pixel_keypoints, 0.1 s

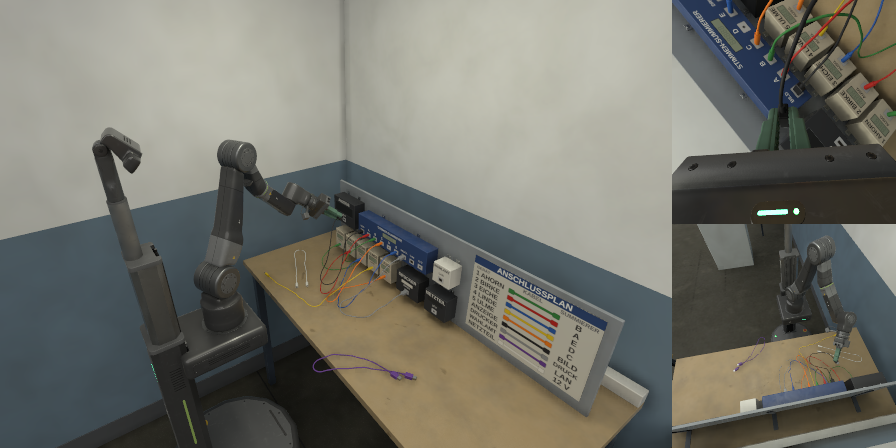R 9 -34 1724, 84 43 32, -53 55 64, 11. Base. Camera 1053, -3 -89 -45

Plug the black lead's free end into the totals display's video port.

R472472544498484530497488525 B500500500
